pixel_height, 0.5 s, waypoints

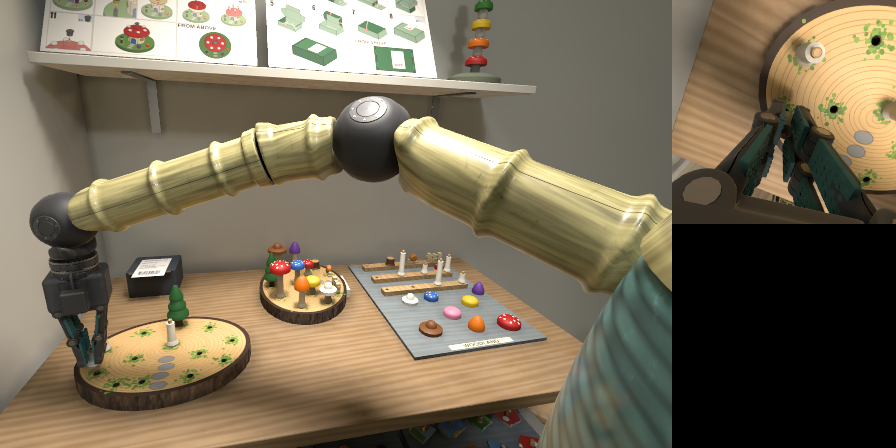R -408 396 517, 0 100 0, 91 0 42, 10. Base. Camera 480, 1 29 96, 100 -4 0

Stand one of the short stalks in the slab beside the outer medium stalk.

R092347082500500500490 B500500500
